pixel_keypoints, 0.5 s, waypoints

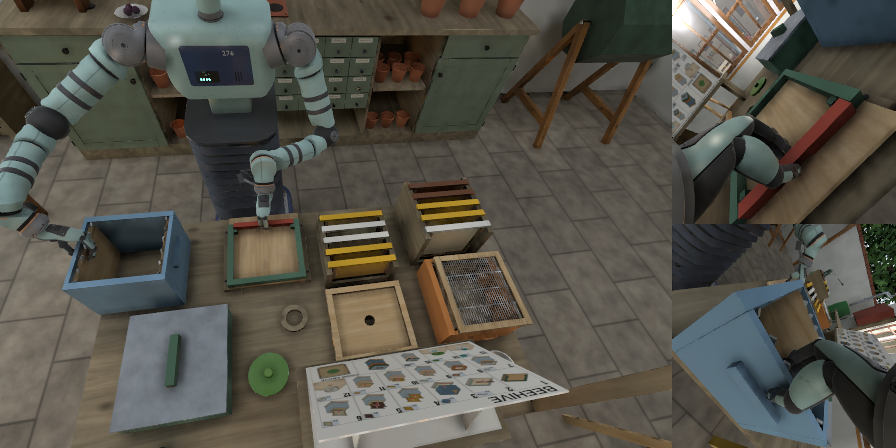R -678 84 883, -3 78 62, 98 -9 16, 16, tips 13 25 104, 19 53 105, 4 54 105. L -244 -3 1115, -10 58 81, -13 -81 56, 13, tips 13 -26 104, 17 -51 105, 3 -52 105. Base. Camera 985, 8 -56 -82

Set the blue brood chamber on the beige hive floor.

R227492499244545500253544497t504534481i497475488m500487494 L424465499427494495427502502t500500500
